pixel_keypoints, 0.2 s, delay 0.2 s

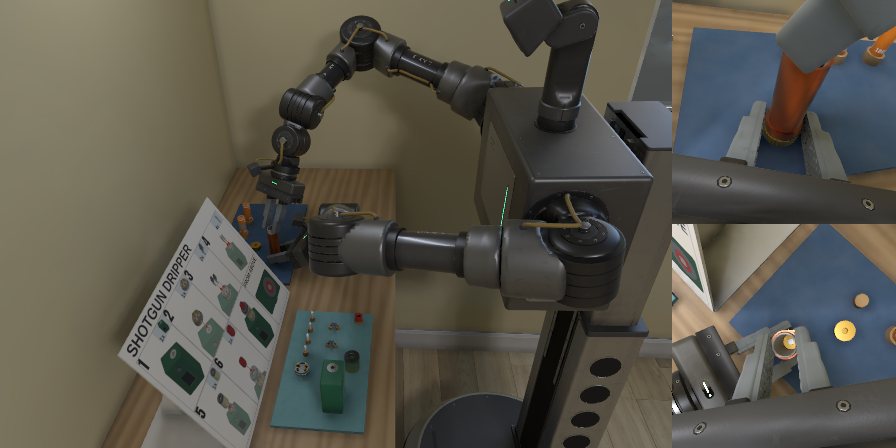R -155 4 1276, -25 94 23, -78 -33 53, 21. L -148 74 1324, -80 22 55, 36 -55 75, 33. Base. Camera 854, -4 -81 -58

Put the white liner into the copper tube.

R446430500443506497428496502 L477528500444535498436551502 B500500500
